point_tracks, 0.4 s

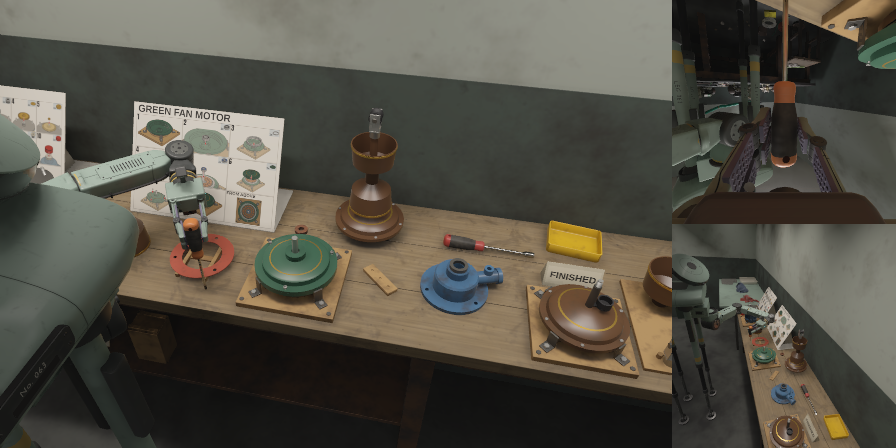R -313 25 1148, 30 76 -58, 95 -19 24, 32. Base. Camera 934, 1 -76 -65
0: (185.4, 194.5, 1.218)
1: (180.3, 236.6, 1.142)
2: (204.5, 231.9, 1.154)
base: (0.000, 0.000, 0.000)

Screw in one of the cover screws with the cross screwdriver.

0: (186.1, 197.8, 1.224)
1: (182.6, 239.8, 1.150)
2: (204.0, 235.6, 1.161)
